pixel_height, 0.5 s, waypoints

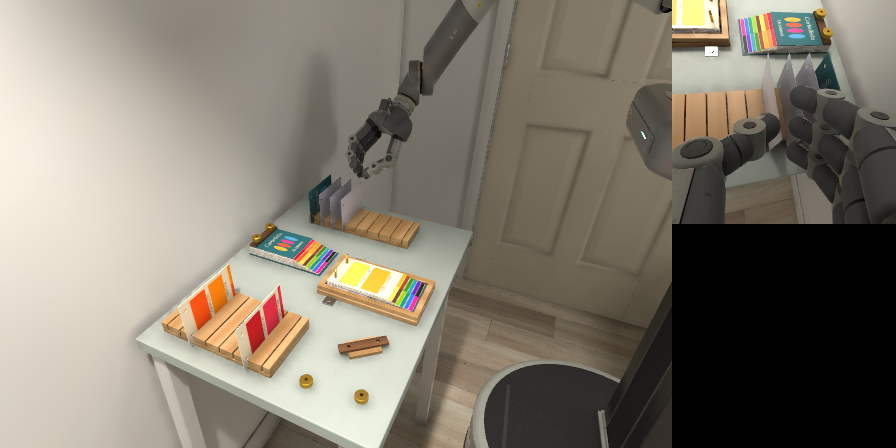R 67 463 1010, -54 68 -50, -77 -15 63, 7, tips 0 -16 176, 30 14 178, 0 14 178, -30 14 178. Base. Camera 599, 0 53 85, 100 1 0

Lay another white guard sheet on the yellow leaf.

R362174114503497501501t500500500i500500500m500500500r500500500 B500500500
